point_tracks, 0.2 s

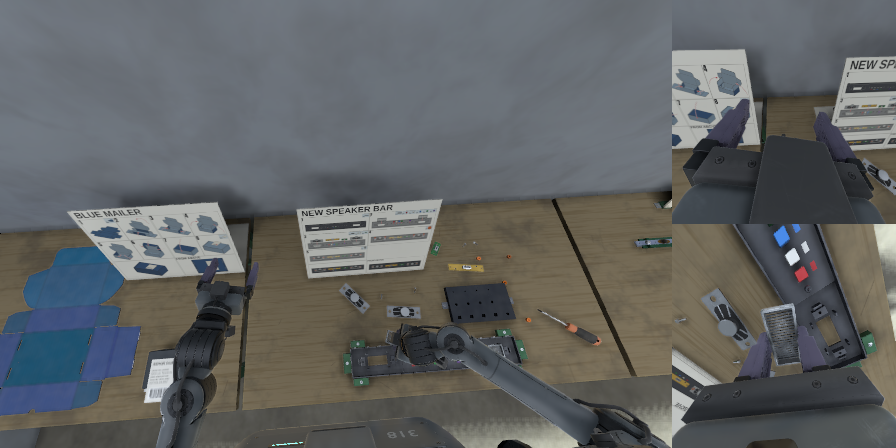R 206 377 781, 0 37 93, -31 88 -35, 38. L -266 113 638, 0 -65 76, 99 13 11, 94. Base. Head -4 68. Camera 945, 0 -38 -93
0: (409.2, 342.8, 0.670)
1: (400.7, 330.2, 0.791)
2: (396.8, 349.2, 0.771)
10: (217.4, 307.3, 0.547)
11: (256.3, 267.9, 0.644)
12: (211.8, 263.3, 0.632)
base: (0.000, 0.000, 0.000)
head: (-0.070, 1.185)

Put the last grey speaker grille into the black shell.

0: (396.1, 359.2, 0.655)
1: (387.1, 344.1, 0.777)
2: (387.2, 363.2, 0.757)
10: (217.3, 307.2, 0.547)
11: (256.2, 267.8, 0.644)
12: (211.8, 263.2, 0.632)
